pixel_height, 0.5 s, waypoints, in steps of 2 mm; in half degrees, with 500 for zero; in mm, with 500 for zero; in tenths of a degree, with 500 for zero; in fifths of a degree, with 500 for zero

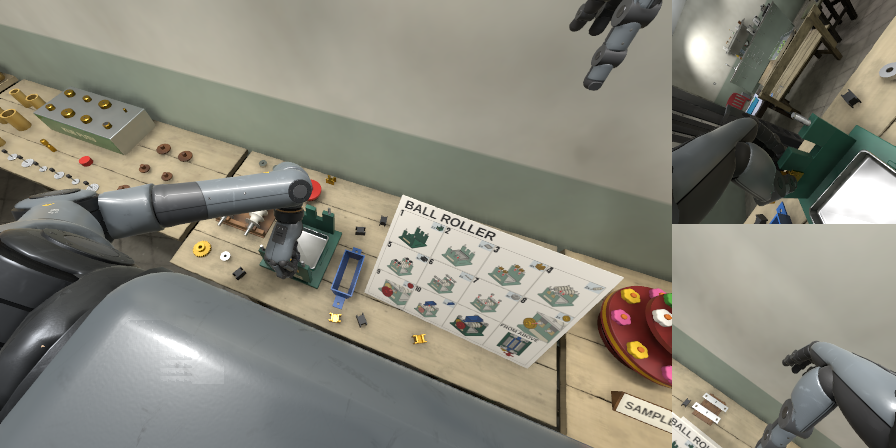R 288 170 326, 0 100 1, 37 -1 93, 96, tips 17 -13 122, 29 106 123, 6 107 125, -18 107 121. L -110 649 255, 26 95 -15, 47 1 88, 11, tips 17 -31 123, 25 -59 125, 6 -58 124, -14 -43 57. Base. Head 22 60. Camera 1548, 0 87 50, 100 0 0

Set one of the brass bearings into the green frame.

Rt500500500 L291264448500500500506t501504500i500497500m500497500r500500500 B500500500
